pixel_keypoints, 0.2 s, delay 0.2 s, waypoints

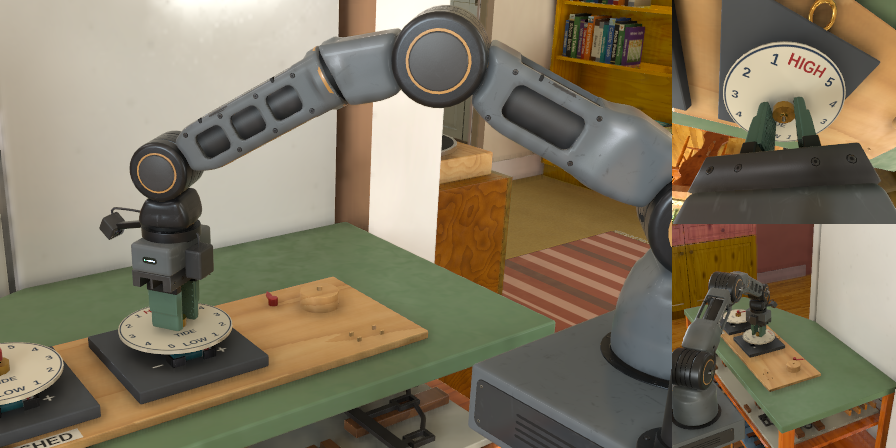R -198 110 1056, -2 94 33, 37 -30 88, 26. Base. Camera 523, 2 -95 -33

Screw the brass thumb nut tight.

R335494500325637508354625492
